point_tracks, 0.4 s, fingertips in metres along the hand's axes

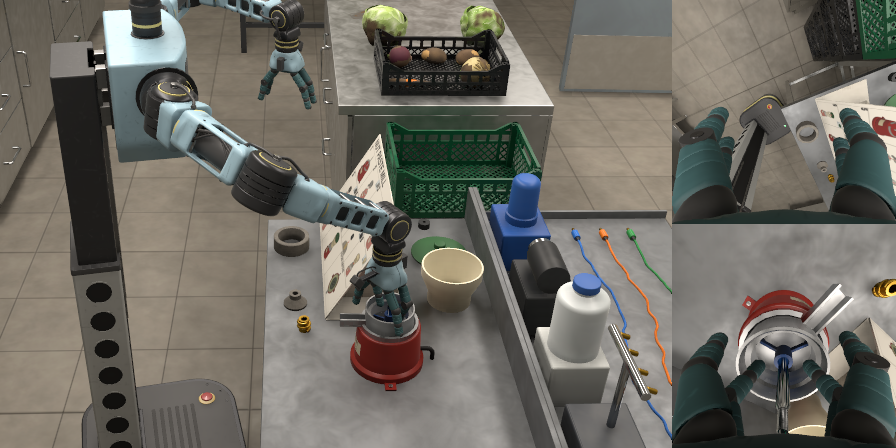R 100 182 1821, -2 84 55, -64 -43 63, 112, tips 18 -67 131, 19 66 131, -19 30 133, -19 -30 134. L -127 -330 2270, -2 83 55, 93 22 -29, 112, tips 19 66 131, 19 -66 131, -19 -66 131, -19 66 131. Base. Camera 1292, 2 -84 -55
0: (385.6, 263.3, 1.755)
1: (404.5, 325.8, 1.779)
2: (361.8, 294.7, 1.863)
3 thumb: (0.018, -0.067, 0.131)
4 index: (0.019, 0.066, 0.131)
5 middle: (-0.019, 0.030, 0.133)
6 ring: (-0.019, -0.030, 0.134)
10: (285.9, 52.7, 2.204)
11: (309.6, 100.6, 2.251)
12: (263.2, 91.8, 2.289)
13 thumb: (0.019, 0.066, 0.131)
14 index: (0.019, -0.066, 0.131)
15 middle: (-0.019, -0.066, 0.131)
16 ring: (-0.019, 0.066, 0.131)
base: (0.000, 0.000, 0.000)

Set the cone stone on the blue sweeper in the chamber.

0: (351.9, 243.1, 1.740)
1: (375.4, 303.6, 1.772)
2: (325.5, 278.1, 1.840)
5 middle: (-0.019, 0.064, 0.130)
6 ring: (-0.019, -0.062, 0.131)
10: (285.3, 52.6, 2.203)
11: (309.0, 100.4, 2.250)
12: (262.7, 91.6, 2.289)
